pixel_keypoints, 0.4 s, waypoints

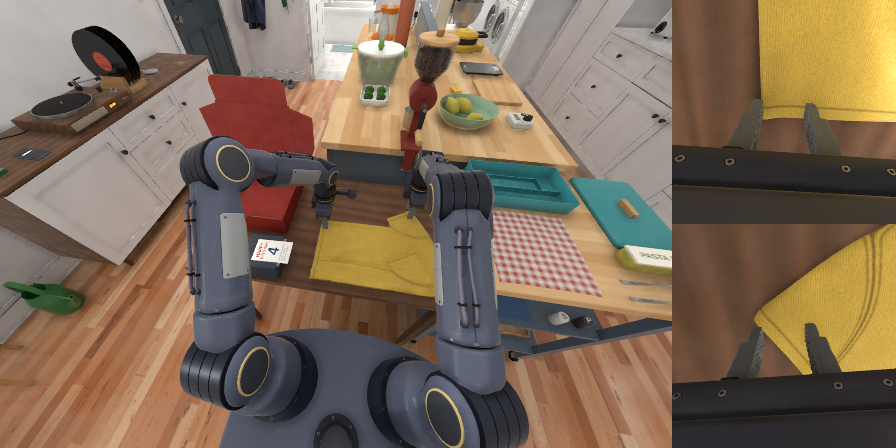R 281 -49 850, 0 61 79, -15 78 -60, 41. L -34 -12 823, 0 61 79, -16 78 -60, 40. Base. Camera 687, 0 -61 -80

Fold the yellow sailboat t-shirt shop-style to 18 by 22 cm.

R581452519572476516573493517 L488466519 B500500500
